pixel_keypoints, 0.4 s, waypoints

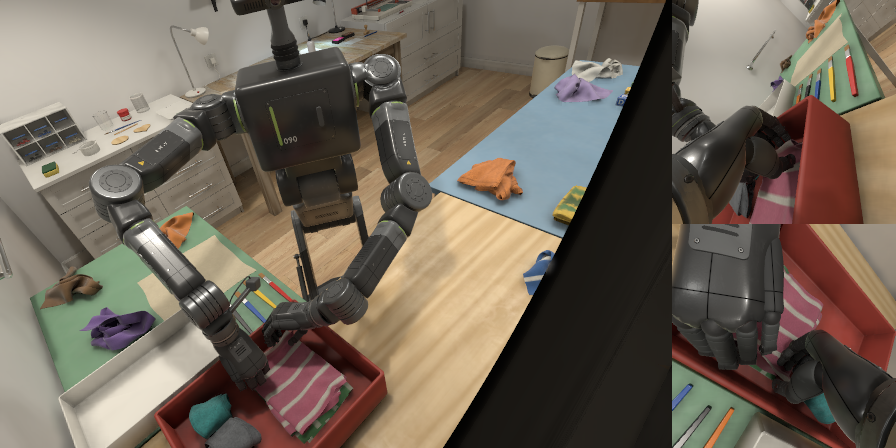R -187 317 870, -12 55 82, 72 62 -31, 21, tips 15 28 124, 21 64 125, 4 64 125, -12 64 121, -28 66 109. L -120 266 909, -25 81 53, 91 38 -15, 19, tips 15 -29 124, 21 -63 125, 4 -63 125, -12 -64 122, -28 -65 109. Base. Camera 1619, -17 -75 -64

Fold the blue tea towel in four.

R392628388402664393416687374t500496500i500505500m500504500r500506500l500506500 L453561389459635390438622398t500505500i500494500m500494500r500494500l500493500 B500500500
